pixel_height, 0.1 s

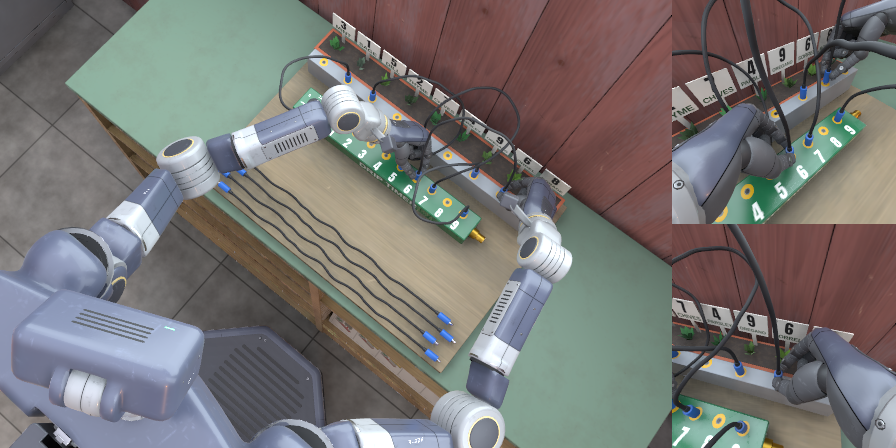R 341 1254 425, -38 84 39, 69 -2 73, 0, tips 16 36 124, 16 58 126, 6 45 63, -10 43 56, -22 42 51. L 171 1284 480, 23 85 -48, -86 -5 -51, 0, tips 15 -36 125, 16 -57 126, 6 -45 63, -10 -43 56, -22 -42 51. Base. Camera 1363, 1 96 28, 100 -1 0

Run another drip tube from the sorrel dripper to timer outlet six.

R505191106500500500502t500498500i500502500m500500500r500500500l501499501 L416170078500500500499t500502499i499498499m500503508r500502505l501502507
